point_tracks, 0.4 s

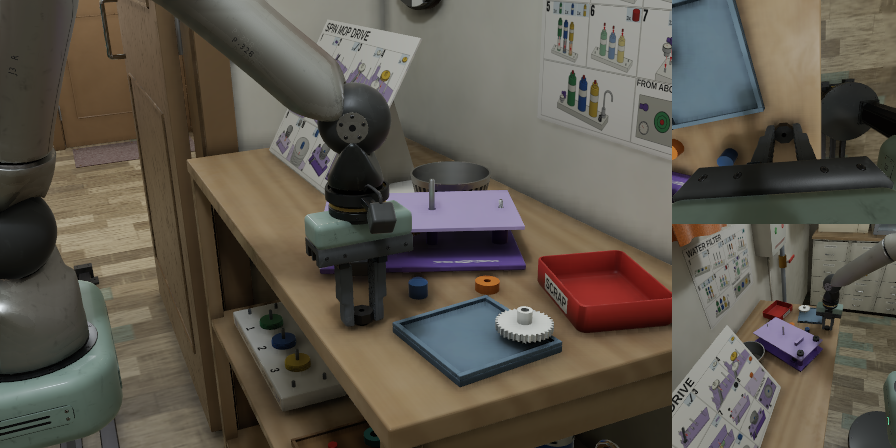R 30 100 853, 5 93 35, -94 16 -30, 25. Base. Camera 1214, -5 -93 -35
0: (356.9, 211.7, 0.810)
1: (378.8, 305.8, 0.859)
2: (342.6, 313.5, 0.846)
base: (0.000, 0.000, 0.000)

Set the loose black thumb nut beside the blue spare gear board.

0: (356.9, 213.6, 0.811)
1: (384.8, 306.2, 0.862)
2: (336.5, 316.6, 0.844)
